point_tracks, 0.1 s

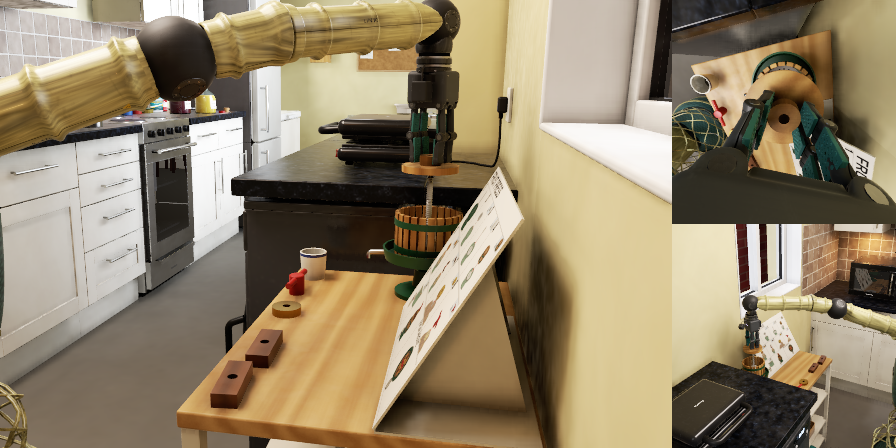R 176 -132 1156, 0 98 22, 76 14 -63, 36. Camera 400, 1 -98 -22
0: (432.2, 85.6, 1.130)
1: (417.0, 150.8, 1.174)
2: (443.1, 152.9, 1.138)

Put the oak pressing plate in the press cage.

0: (431.9, 92.9, 1.131)
1: (418.6, 157.8, 1.173)
2: (440.8, 159.9, 1.142)
